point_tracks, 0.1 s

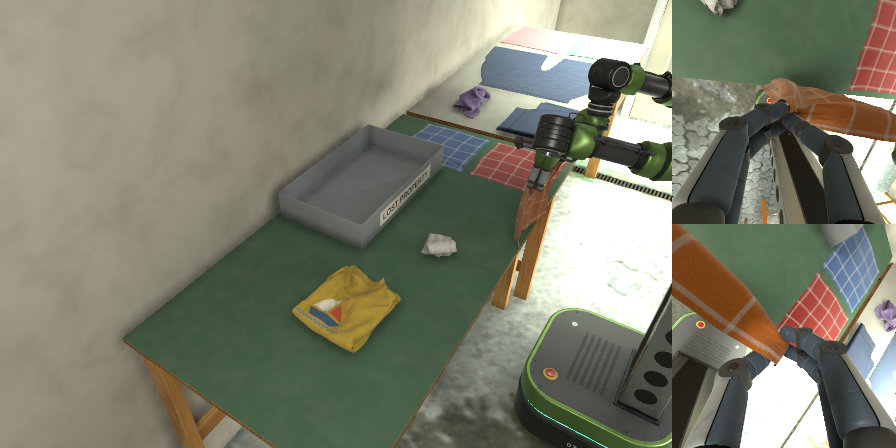R 643 -214 1467, -25 44 86, -19 -90 40, 0, tips 0 -5 146, 12 4 148, -12 4 147. L 519 -106 1340, 5 61 79, 52 -69 50, 0, tips 0 6 145, 12 -5 147, -12 -4 147. Base. Camera 1004, -4 -78 -62
0: (591.4, 121.5, 1.364)
1: (563.8, 150.1, 1.463)
2: (561.3, 144.2, 1.471)
3: (0.000, -0.005, 0.146)
4: (0.012, 0.004, 0.148)
5: (-0.012, 0.004, 0.147)
10: (549.2, 148.0, 1.245)
11: (537.5, 179.2, 1.345)
12: (534.9, 184.2, 1.335)
13: (0.000, 0.006, 0.145)
14: (0.012, -0.005, 0.147)
15: (-0.012, -0.004, 0.147)
base: (0.000, 0.000, 0.000)

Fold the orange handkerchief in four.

0: (597.7, 126.9, 1.360)
1: (569.9, 154.8, 1.460)
2: (567.3, 148.8, 1.468)
3: (0.000, 0.011, 0.138)
4: (0.012, -0.009, 0.141)
5: (-0.012, -0.008, 0.142)
10: (554.2, 152.8, 1.242)
11: (543.8, 184.0, 1.341)
12: (541.3, 189.2, 1.331)
13: (0.000, -0.008, 0.139)
14: (0.012, 0.008, 0.141)
15: (-0.012, 0.007, 0.142)
